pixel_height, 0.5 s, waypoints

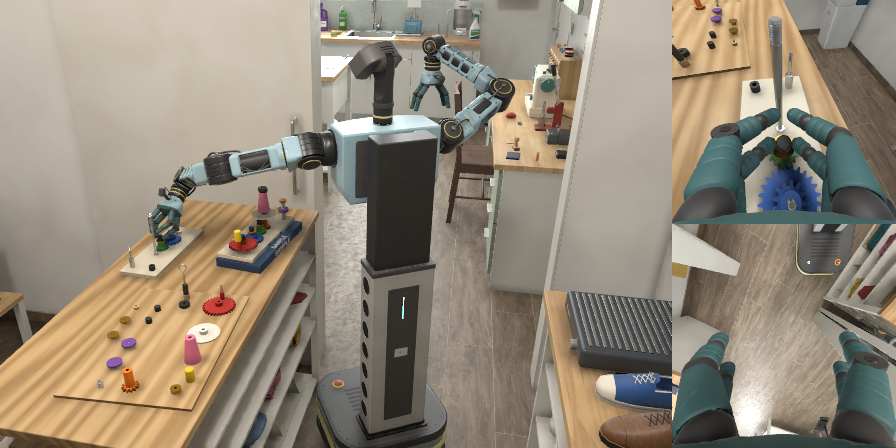R 352 582 2239, 0 100 0, -95 0 -31, 112, tips 19 -66 131, 19 66 131, -19 66 131, -19 -66 131. L -599 895 1801, -32 58 -75, -92 0 39, 5, tips 19 10 131, 19 -11 131, -19 -17 131, -19 17 131. Base. Camera 979, 0 43 90, 100 1 0

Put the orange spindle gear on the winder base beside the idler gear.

R429104397500500500500 L150213164501504500539t500520500i500480500m500487500r500513500 B500500500
